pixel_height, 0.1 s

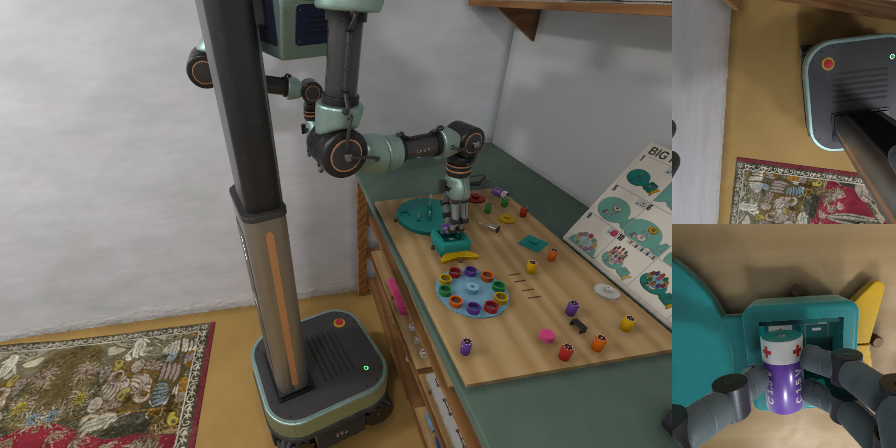R 279 532 806, 0 100 0, 14 0 -99, 17, tips 0 -17 145, 12 17 146, -12 17 146. L -91 498 1199, 0 100 0, 25 0 -97, 126, tips 0 75 145, 12 -74 147, -12 -74 147. Base. Camera 608, -2 54 84, 100 4 0

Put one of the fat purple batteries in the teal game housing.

R449226069500500500486t500506498i500495499m500495499 L315159110
